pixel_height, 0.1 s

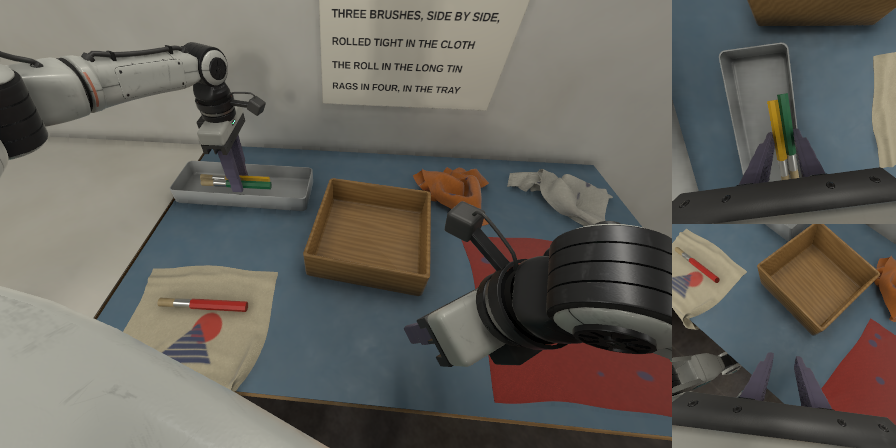R 128 404 174, -15 94 31, 89 0 45, 39. L -228 459 552, 0 100 0, -7 0 -100, 34. Base. Head 25 48. Camera 525, 0 74 67, 100 0 0

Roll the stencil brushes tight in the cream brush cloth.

R427325121 L237185066500500500498 B500500500 E501500
